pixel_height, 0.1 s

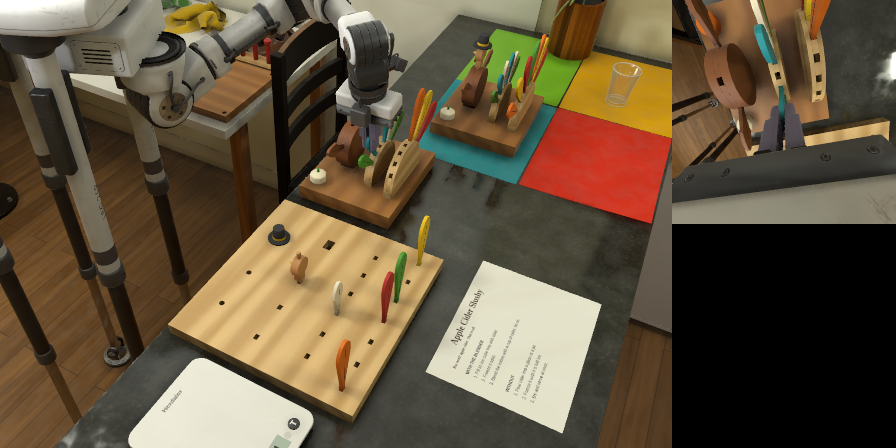R 78 702 984, 9 99 15, 88 0 -48, 5. Base. Camera 844, 1 68 73, 100 -2 0

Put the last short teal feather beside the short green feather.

R370141142500500500514 B500500500
